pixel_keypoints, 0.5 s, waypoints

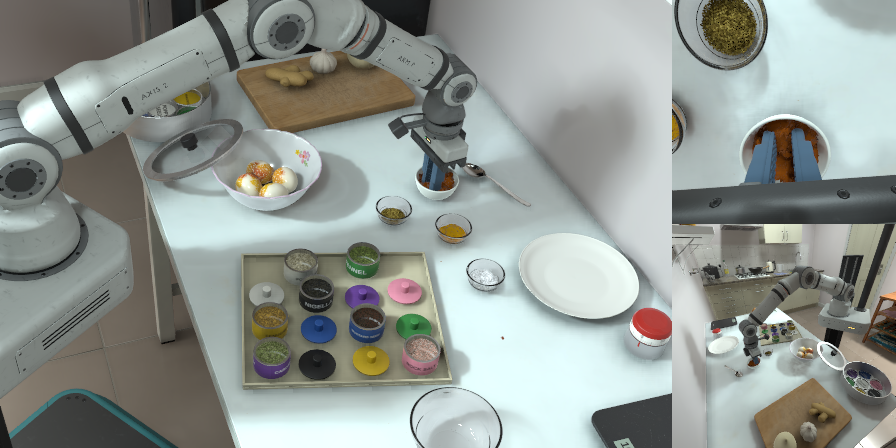R 174 -74 1676, -7 73 68, -46 -63 63, 14. Base. Camera 1086, 7 -74 -67

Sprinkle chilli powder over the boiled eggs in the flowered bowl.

R603359500597443503591433498 B500500500
